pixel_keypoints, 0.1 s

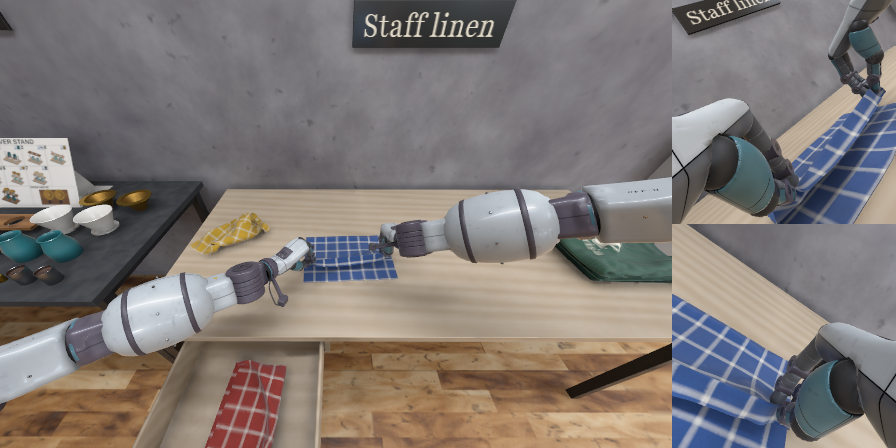R 176 101 798, 1 68 74, 3 -74 68, 0, tips 18 55 151, 32 68 154, 6 68 154. L -90 123 774, 30 32 90, -45 88 -17, 0, tips 21 -49 153, 31 -61 155, 11 -63 156. Base. Head 0 40. Camera 1457, 0 -76 -64

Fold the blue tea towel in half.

R554514497548550494548543495t507531484i496476488m501488494 L457550495472562496474555496t505460480i497526487m495516491 B500500500 E500500
